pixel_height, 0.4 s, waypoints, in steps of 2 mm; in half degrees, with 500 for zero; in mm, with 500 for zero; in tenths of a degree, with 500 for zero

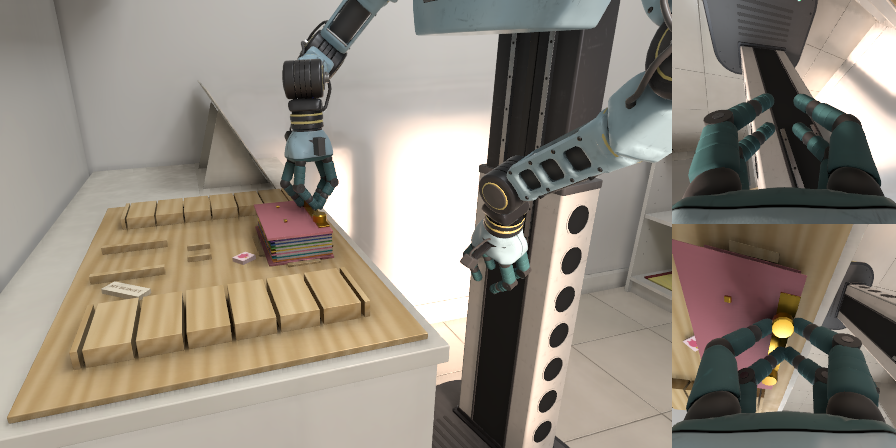R -49 264 849, 3 100 -5, 87 0 50, 16, tips 18 -17 129, 19 15 130, -19 5 130, -19 -4 130. L 275 380 758, 11 88 45, -62 -29 72, 19, tips 19 18 131, 19 -18 131, -19 -18 131, -19 18 131. Base. Camera 1140, -1 34 94, 100 2 0

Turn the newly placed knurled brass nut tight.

R309200438500524500485t500535477i500452456m500456453r500545451 L492274380500500500501t500500500i500500500m500500500r500500499 B500500500
